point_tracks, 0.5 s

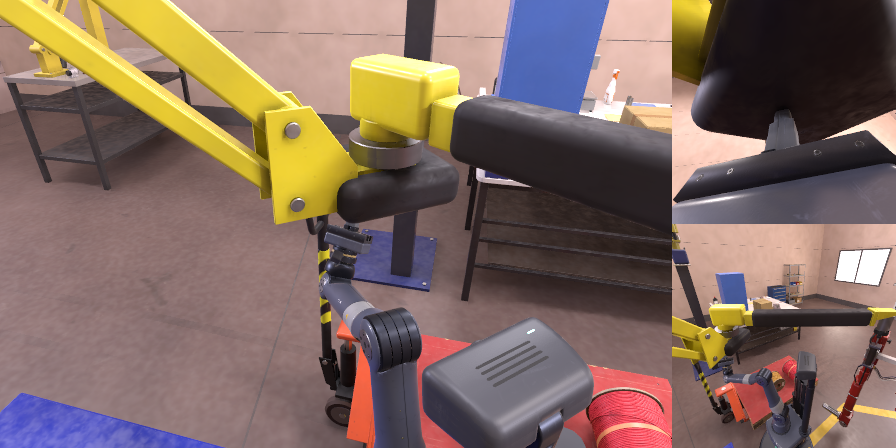R 56 -55 1099, 26 -96 -7, 83 26 -49, 0. Camera 1892, -1 -86 -51
0: (344.8, 247.1, 1.108)
1: (353.8, 200.1, 1.104)
2: (360.7, 202.0, 1.095)

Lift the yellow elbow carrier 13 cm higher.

0: (366.0, 218.1, 1.088)
1: (376.5, 170.5, 1.086)
2: (383.7, 172.3, 1.076)
